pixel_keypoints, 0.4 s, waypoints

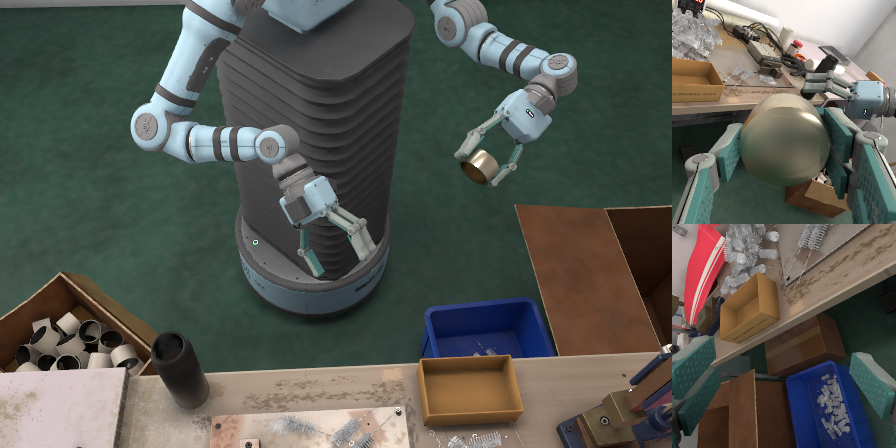R 10 66 1032, 48 88 8, -72 34 60, 103. L 257 -106 1049, -66 73 -17, -72 -68 -12, 62. Camera 1022, 1 -59 -81

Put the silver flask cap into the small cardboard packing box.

R510434482582479494540515509 L672349530624380504648424500
